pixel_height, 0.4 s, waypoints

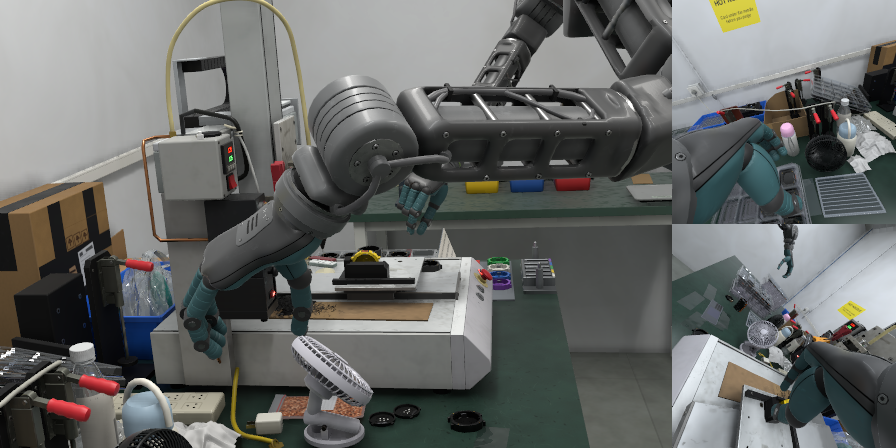R 125 378 1462, -36 93 -4, -55 -25 -80, 11, tips 15 28 124, 15 66 125, 7 43 74, -10 40 66. L -92 262 694, -1 94 33, 100 0 2, 60, tips 15 -9 125, 21 -84 125, 5 -84 125, -13 -85 122. Base. Camera 629, -2 24 97, 100 7 0

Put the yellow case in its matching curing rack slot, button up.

R360235244519451491501t500500500i500500500m500500499r500500500 L257325367500500500501t500500500i500500500m500500500r500500500
